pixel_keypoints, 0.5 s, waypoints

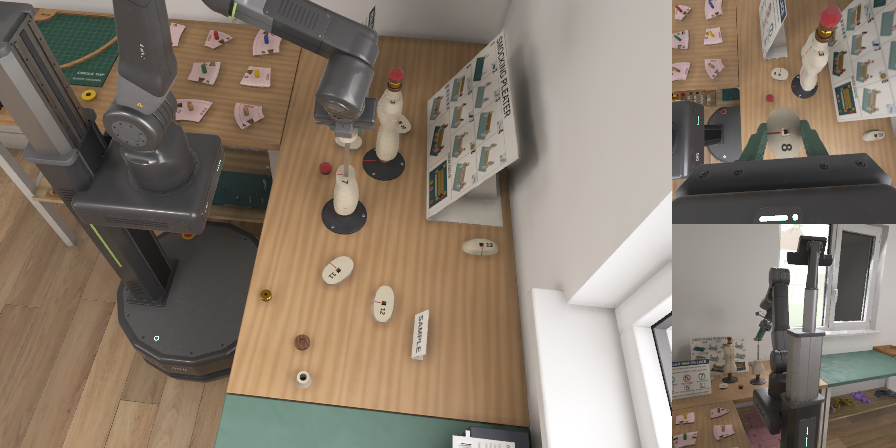R 23 -199 1048, 5 8 100, 99 11 -6, 46. Base. Camera 1096, 1 -54 -84

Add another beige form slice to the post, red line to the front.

R507368567496387559522391560 B500500500
